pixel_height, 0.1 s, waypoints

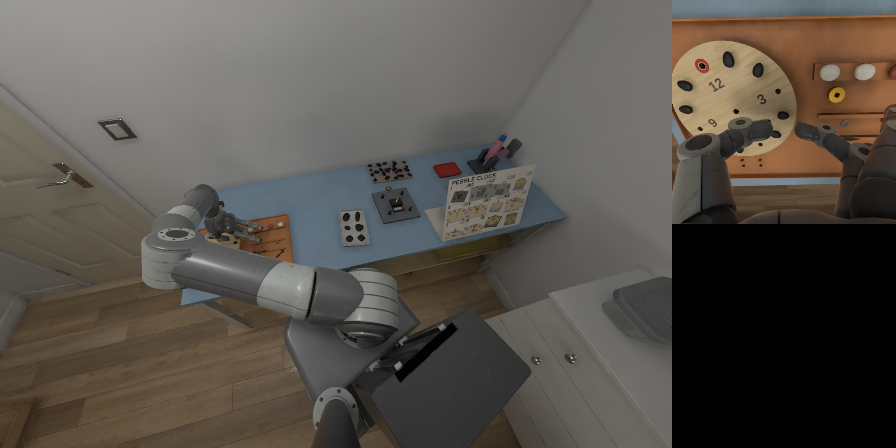R -462 875 498, 0 100 0, 99 0 15, 25, tips 0 -26 158, 30 124 157, 0 23 160, -30 118 162. Base. Head -34 57. Camera 940, 0 83 55, 100 0 0

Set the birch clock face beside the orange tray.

R232238063500500501501t500500500i500500500m500500500r500503497 B500500500 E500500
